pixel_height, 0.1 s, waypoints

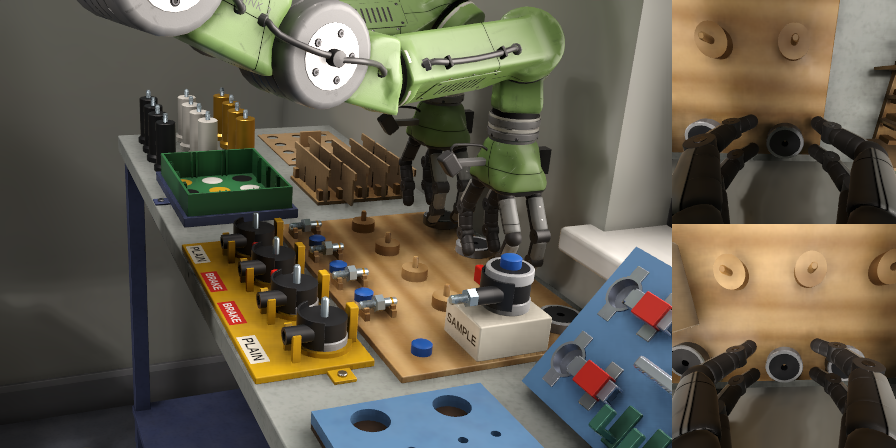R 218 411 986, 0 100 0, -35 0 94, 60, tips 18 -38 147, 18 38 147, -18 38 146, -18 -37 147. L 156 411 1161, 0 100 0, -35 0 94, 59, tips 18 37 146, 18 -37 147, -18 -38 147, -18 38 147. Base. Camera 442, 2 36 93, 100 -5 0

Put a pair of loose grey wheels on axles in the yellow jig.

R493265017500499499489t500505500i500495500m500494500r500505500 L430212018500500500491t500495500i500505500m500505500r500495500 B500500500
